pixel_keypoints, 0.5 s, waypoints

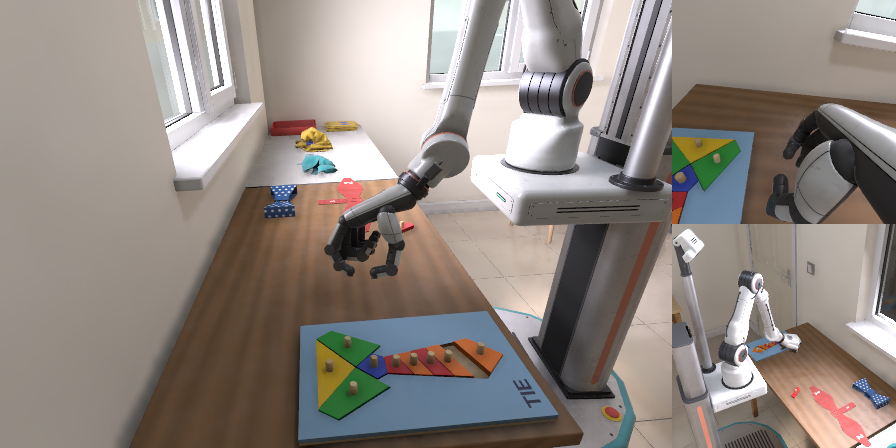R 51 106 711, -8 100 3, -96 -8 26, 14, tips 24 41 155, 25 92 157, 9 61 105, -14 57 94, -30 55 84. Base. Camera 476, -4 -90 -43

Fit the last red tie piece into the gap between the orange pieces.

R535468586527551595514541617t500499500i500500500m500501499r500500500l500500500 B500500500
